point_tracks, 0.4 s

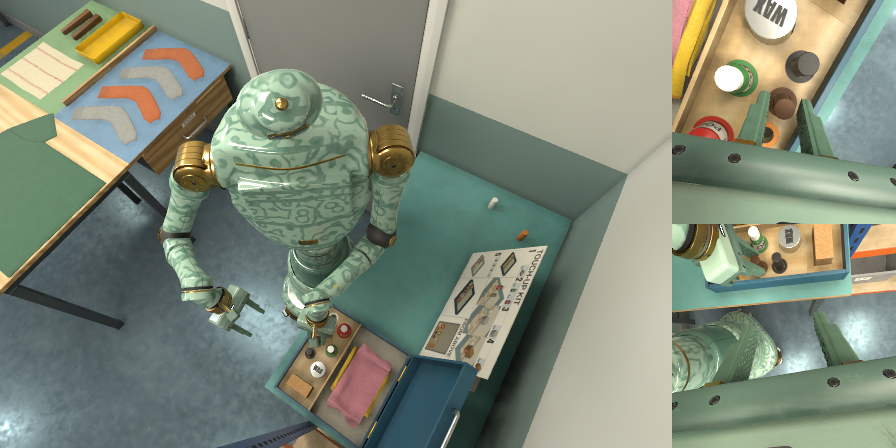R -235 279 1071, 53 56 64, -43 82 -37, 60. L -60 367 1196, -3 71 70, -95 -24 19, 30. Base. Camera 1288, -6 -44 -90
0: (222.5, 302.6, 0.994)
1: (259.7, 307.9, 1.086)
2: (245.3, 333.7, 1.056)
10: (316.2, 317.9, 1.112)
11: (308.9, 335.7, 1.201)
12: (323.6, 340.3, 1.191)
base: (0.000, 0.000, 0.000)

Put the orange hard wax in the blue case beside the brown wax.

10: (315.4, 315.5, 1.083)
11: (307.9, 334.0, 1.172)
12: (323.1, 338.6, 1.163)
